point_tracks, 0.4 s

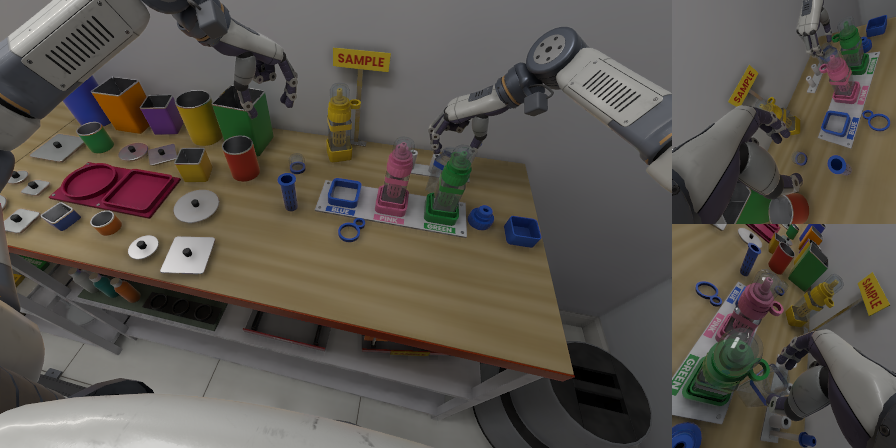R 248 -158 644, 0 62 78, -92 -31 25, 44, tips 15 17 124, 24 76 125, 6 76 126, -10 41 66, -22 39 60. L -117 -211 533, 0 61 79, -80 47 -37, 52, tips 15 -13 124, 24 -80 125, 7 -80 125, -10 -40 66, -21 -39 59. Base. Camera 531, 0 -62 -79
0: (471.3, 94.9, 0.550)
1: (466.6, 152.4, 0.636)
2: (436.3, 144.9, 0.652)
3: (0.015, 0.017, 0.124)
4: (0.024, 0.076, 0.125)
5: (0.006, 0.076, 0.126)
6: (-0.010, 0.041, 0.066)
7: (-0.022, 0.039, 0.060)
10: (254.7, 26.6, 0.439)
11: (250.5, 110.1, 0.520)
12: (286.4, 96.8, 0.547)
13: (0.015, -0.013, 0.124)
14: (0.024, -0.080, 0.125)
15: (0.007, -0.080, 0.125)
16: (-0.010, -0.040, 0.066)
17: (-0.021, -0.039, 0.059)
base: (0.000, 0.000, 0.000)

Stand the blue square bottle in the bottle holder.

0: (469.9, 98.6, 0.555)
1: (462.1, 154.2, 0.643)
2: (438.7, 148.3, 0.656)
3: (0.015, 0.023, 0.124)
4: (0.024, 0.067, 0.125)
5: (0.006, 0.066, 0.126)
6: (-0.010, 0.041, 0.067)
7: (-0.021, 0.039, 0.060)
10: (254.6, 26.5, 0.438)
11: (250.5, 110.0, 0.520)
12: (286.4, 96.7, 0.546)
14: (0.024, -0.081, 0.125)
17: (-0.022, -0.039, 0.059)
